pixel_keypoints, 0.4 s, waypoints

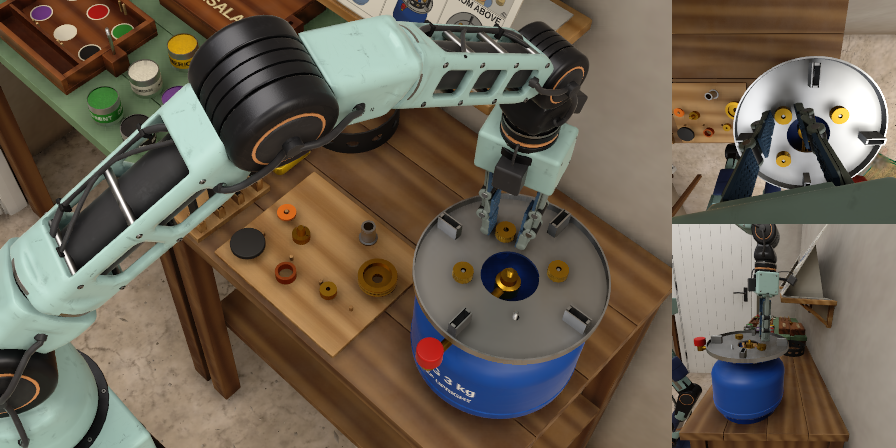R 213 1 1177, 2 57 82, 87 40 -30, 34. Camera 1214, -2 -57 -82

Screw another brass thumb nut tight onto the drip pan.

R683410500650511488687488512
